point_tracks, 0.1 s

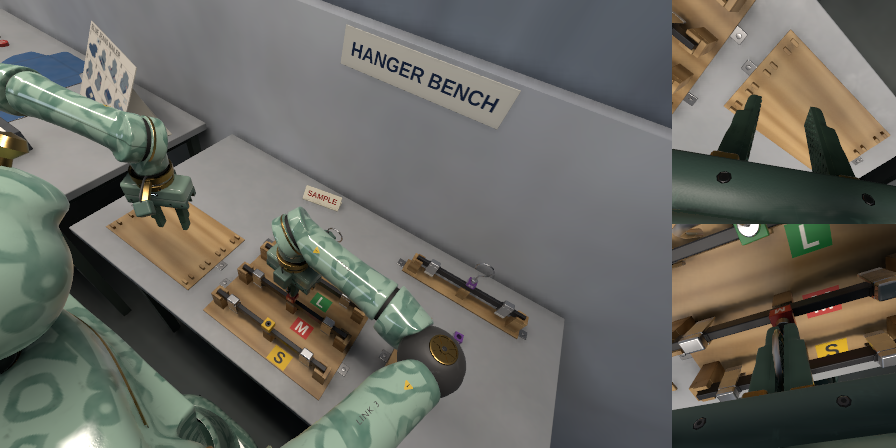R -99 148 694, -14 64 76, 80 53 -30, 3. L -348 -5 652, -14 64 76, -99 -12 -8, 40. Base. Camera 751, 14 -63 -76
0: (293.5, 259.0, 0.603)
1: (287.8, 285.0, 0.697)
2: (295.4, 291.0, 0.690)
10: (154.9, 179.0, 0.561)
11: (157.8, 219.1, 0.650)
12: (186.8, 222.5, 0.654)
base: (0.000, 0.000, 0.000)

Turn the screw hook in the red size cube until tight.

0: (293.7, 259.4, 0.604)
1: (290.4, 283.8, 0.701)
2: (293.3, 291.8, 0.690)
10: (155.4, 179.0, 0.561)
11: (158.2, 219.0, 0.650)
12: (187.2, 222.5, 0.655)
